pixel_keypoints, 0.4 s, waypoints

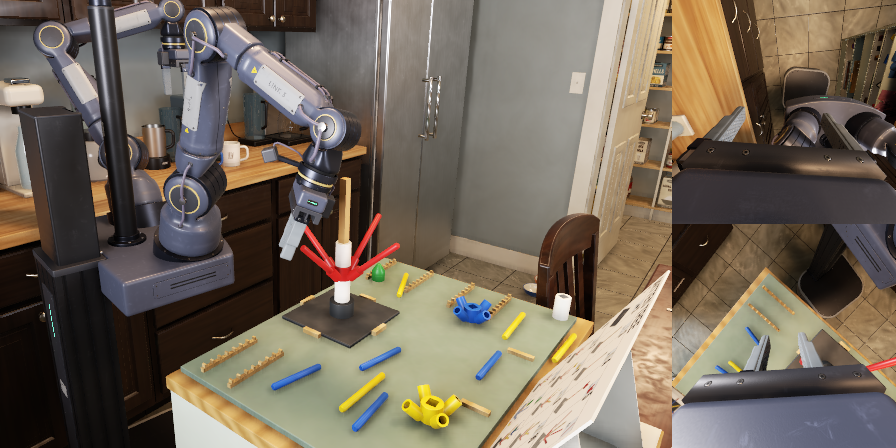R -86 40 955, -39 88 27, -13 -35 93, 40. L -462 -383 1571, -2 94 33, 66 26 -70, 110. Base. Camera 580, 2 -94 -33

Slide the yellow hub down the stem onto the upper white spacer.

R489477439457575463471555462 L338238500352306500332300500 B500500500
